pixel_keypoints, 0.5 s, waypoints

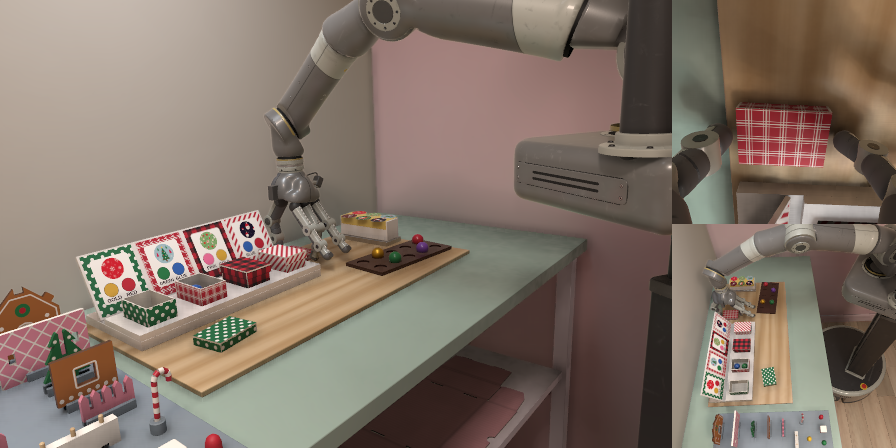R -91 53 1225, 5 97 24, 76 12 -64, 91, tips 0 -59 176, 30 122 159, 0 56 178, -30 123 158. Base. Camera 371, -5 -97 -24

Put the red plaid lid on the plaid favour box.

R456456500445529497475539503t500502500i500503498m500497500r500502498
